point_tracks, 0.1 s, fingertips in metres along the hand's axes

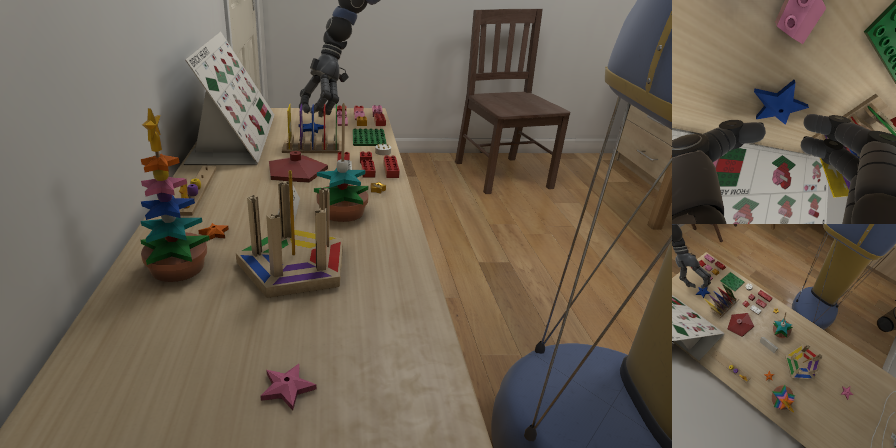R -75 -337 1538, -32 94 10, 54 27 -80, 43, tips 0 -33 158, 15 32 160, -15 32 160. Camera 1245, 0 -87 -49
0: (322.9, 74.1, 1.527)
1: (305.3, 111.4, 1.563)
2: (315.5, 113.3, 1.513)
3 thumb: (0.000, -0.033, 0.158)
4 index: (0.015, 0.032, 0.160)
5 middle: (-0.015, 0.032, 0.160)

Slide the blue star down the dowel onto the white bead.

0: (322.5, 76.3, 1.531)
1: (305.0, 113.5, 1.567)
2: (315.4, 115.4, 1.517)
3 thumb: (0.000, -0.033, 0.159)
